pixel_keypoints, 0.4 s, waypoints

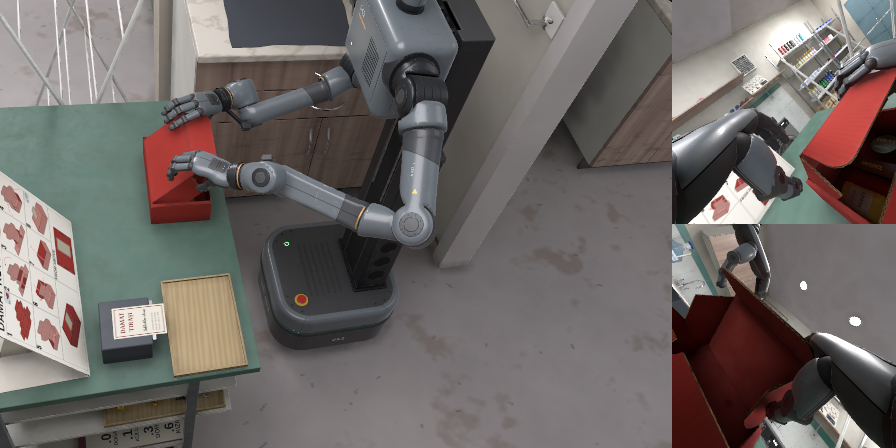R -417 -255 1890, -85 52 -1, -4 -9 -100, 54, tips 17 11 124, 27 82 125, 6 82 125, -16 82 121. L -351 -111 1741, -66 36 66, 70 61 37, 54, tips 17 -12 123, 27 -82 124, 6 -82 125, -16 -83 121. Base. Camera 1580, 20 -57 -79

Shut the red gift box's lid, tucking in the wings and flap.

R379317500343357499336349503t500501500i500499499m500500500r500501500 L360368489372423493339409504t500500500i500500500m500500500r500500500 B500500500
